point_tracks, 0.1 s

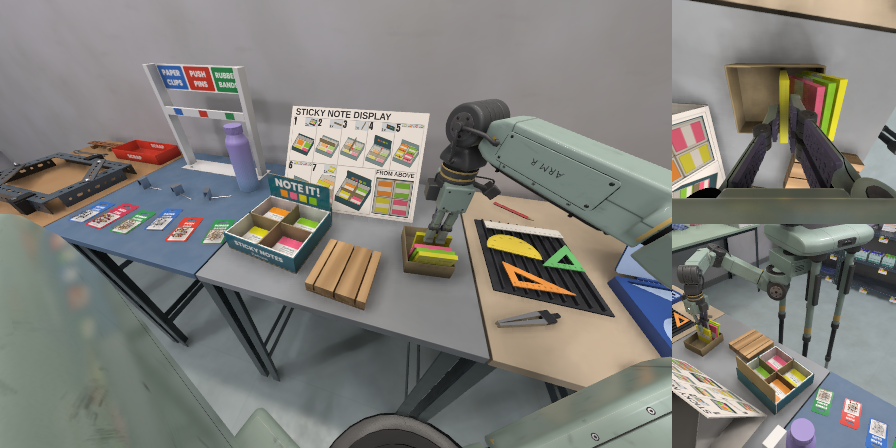R 231 23 526, 0 77 64, -17 63 -75, 10. Base. Camera 443, 0 -77 -64
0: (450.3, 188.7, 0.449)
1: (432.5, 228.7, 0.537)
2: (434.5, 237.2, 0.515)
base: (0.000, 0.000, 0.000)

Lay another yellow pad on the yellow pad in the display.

0: (451.0, 186.9, 0.446)
1: (433.0, 227.8, 0.534)
2: (435.0, 235.5, 0.513)
